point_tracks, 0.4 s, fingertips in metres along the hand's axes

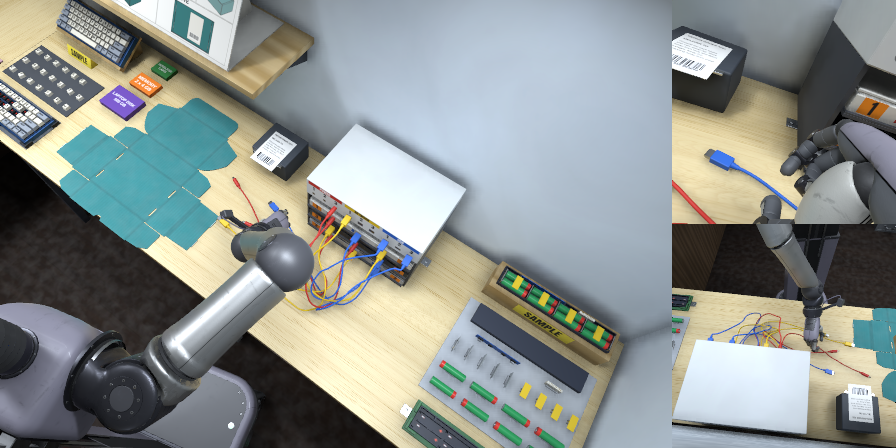R -169 -5 1168, -30 4 95, 81 -51 28, 12, tips 14 22 90, 14 56 92, 6 36 62, -9 34 55. Base. Camera 1130, 5 -45 -89
0: (277.3, 218.7, 1.053)
1: (263.8, 224.2, 1.164)
2: (274.3, 217.9, 1.172)
3 thumb: (0.014, 0.022, 0.090)
4 index: (0.014, 0.056, 0.092)
5 middle: (0.006, 0.036, 0.062)
6 ring: (-0.009, 0.034, 0.055)
base: (0.000, 0.000, 0.000)

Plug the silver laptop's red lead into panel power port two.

0: (271.6, 218.5, 1.097)
1: (253.9, 230.0, 1.198)
2: (261.3, 221.2, 1.210)
3 thumb: (0.014, 0.022, 0.091)
4 index: (0.014, 0.057, 0.092)
base: (0.000, 0.000, 0.001)
